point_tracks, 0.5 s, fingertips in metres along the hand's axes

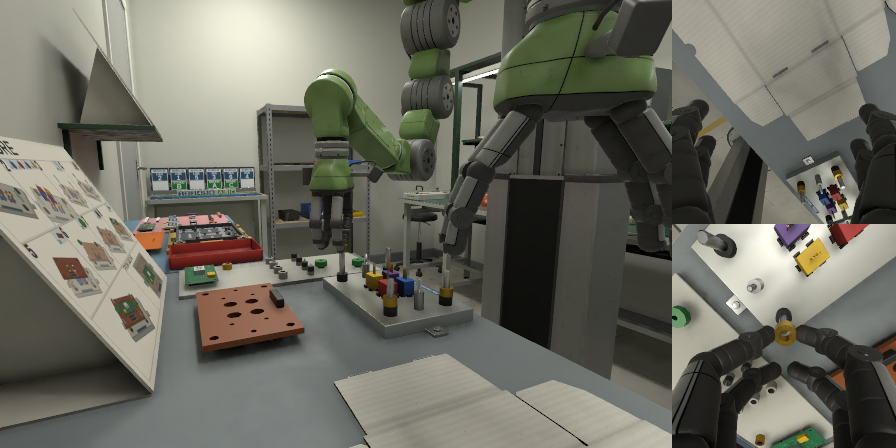R -6 33 664, 1 99 16, -25 15 -95, 15, tips 19 -14 147, 18 17 147, -18 10 145, -18 -10 145. L 165 9 277, 1 99 16, -98 -2 19, 126, tips 18 74 147, 18 -74 147, -18 -74 147, -18 74 147. Base. Camera 228, -1 -99 -16
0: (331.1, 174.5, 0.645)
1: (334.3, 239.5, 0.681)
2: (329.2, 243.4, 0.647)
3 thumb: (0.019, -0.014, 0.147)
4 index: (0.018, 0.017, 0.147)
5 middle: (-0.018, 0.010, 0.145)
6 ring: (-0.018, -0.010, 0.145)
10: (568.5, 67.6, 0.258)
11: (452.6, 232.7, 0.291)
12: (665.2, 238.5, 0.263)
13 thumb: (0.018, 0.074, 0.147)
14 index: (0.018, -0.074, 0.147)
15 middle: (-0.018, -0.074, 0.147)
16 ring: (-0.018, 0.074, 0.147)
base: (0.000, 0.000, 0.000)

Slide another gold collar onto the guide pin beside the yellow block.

0: (330.7, 179.5, 0.648)
1: (332.9, 244.8, 0.676)
2: (330.0, 247.2, 0.657)
3 thumb: (0.019, -0.005, 0.144)
4 index: (0.019, 0.004, 0.142)
5 middle: (-0.018, 0.004, 0.142)
6 ring: (-0.018, -0.005, 0.142)
10: (568.4, 67.7, 0.258)
11: (452.5, 232.7, 0.291)
12: (665.1, 238.6, 0.263)
